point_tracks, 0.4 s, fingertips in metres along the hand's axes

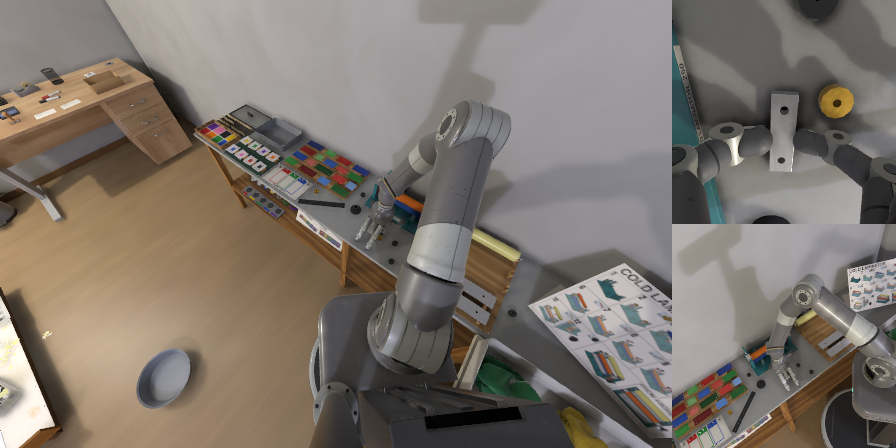R 198 19 1051, 0 55 84, -68 61 -40, 17, tips 0 -22 159, 30 125 157, 0 18 161, -30 121 160. Base. Camera 896, 0 -54 -84
0: (381.8, 211.9, 0.950)
1: (379.6, 224.6, 1.058)
2: (374.9, 229.4, 1.043)
3 thumb: (0.000, -0.022, 0.159)
4 index: (0.030, 0.125, 0.157)
5 middle: (0.000, 0.018, 0.161)
6 ring: (-0.030, 0.121, 0.160)
base: (0.000, 0.000, 0.000)

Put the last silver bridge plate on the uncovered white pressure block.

0: (382.0, 211.2, 0.946)
1: (378.7, 225.1, 1.050)
2: (376.1, 227.7, 1.042)
3 thumb: (0.000, -0.020, 0.156)
4 index: (0.030, 0.116, 0.164)
5 middle: (0.000, 0.012, 0.157)
6 ring: (-0.030, 0.119, 0.162)
